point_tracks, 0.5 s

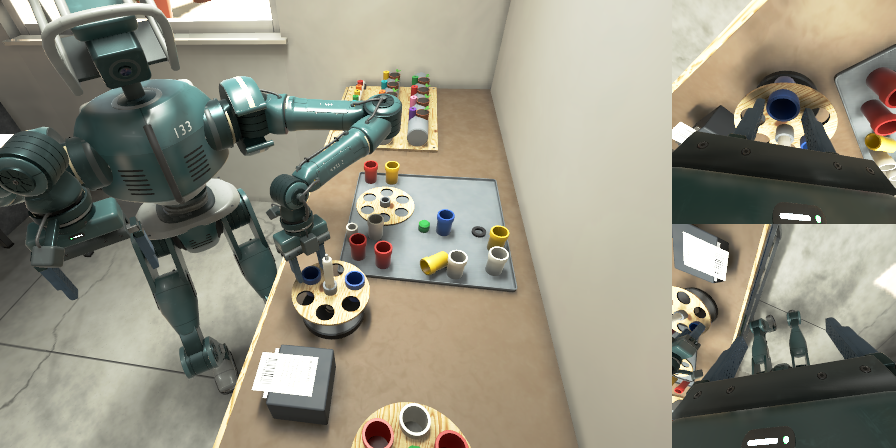R -349 79 593, 6 72 69, -88 36 -30, 110. L -57 106 866, 17 81 56, 83 -42 37, 53. Base. Camera 777, -6 -72 -69
0: (70.3, 217.6, 0.511)
1: (154.6, 257.6, 0.613)
2: (66.6, 290.9, 0.574)
10: (298.4, 227.0, 0.799)
11: (323.3, 261.9, 0.880)
12: (296.3, 276.9, 0.853)
base: (0.000, 0.000, 0.000)

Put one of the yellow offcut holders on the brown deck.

0: (70.2, 217.4, 0.511)
1: (154.5, 257.5, 0.613)
2: (66.5, 290.8, 0.574)
10: (326.4, 212.3, 0.767)
11: (348.0, 249.2, 0.852)
12: (314.0, 257.3, 0.841)
